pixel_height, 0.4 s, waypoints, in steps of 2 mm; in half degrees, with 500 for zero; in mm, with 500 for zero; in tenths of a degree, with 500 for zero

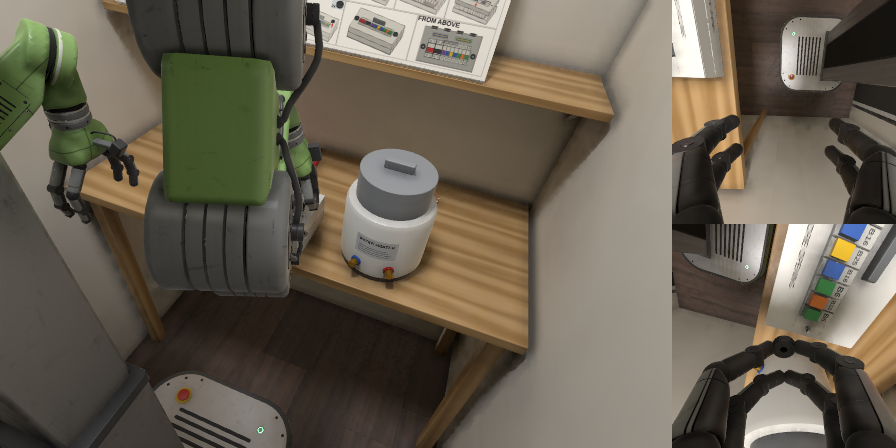R -18 521 615, 25 97 -2, 3 1 100, 18, tips 18 -17 146, 18 17 146, -18 6 143, -18 -6 142. L -393 485 561, 0 100 0, -34 0 -94, 99, tips 18 58 147, 18 -58 147, -18 -57 147, -18 58 146. Base. Camera 1442, 6 68 73, 100 -8 0

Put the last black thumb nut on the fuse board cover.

R312199451501501501486t500511496i500483493m500495498r500505498 L102194479500500500501i500500500m500500500r500500500 B500499500
